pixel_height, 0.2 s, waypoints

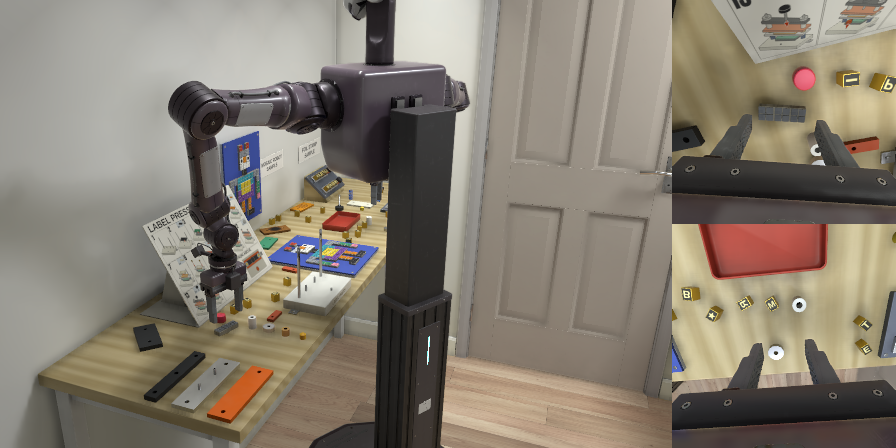R 152 655 2099, 0 100 0, 37 0 93, 47. L -271 715 1338, 0 100 0, 64 0 77, 72. Base. Camera 766, 0 34 94, 100 -1 0

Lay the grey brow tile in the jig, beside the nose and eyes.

R375198112500499500500 L225320026500499500500 B500500500
